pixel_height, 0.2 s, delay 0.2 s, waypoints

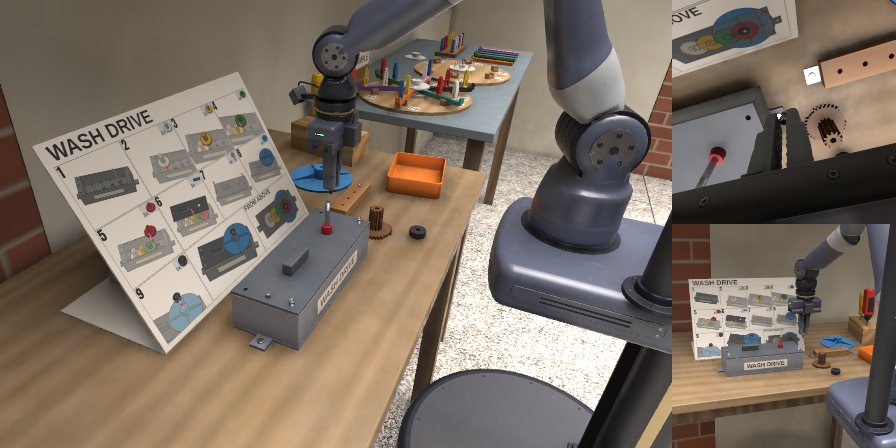R 9 383 793, 0 100 1, 40 -1 92, 8. Base. Camera 493, 2 51 86, 100 -4 0

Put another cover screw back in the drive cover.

R321189111499500501492 B500500500
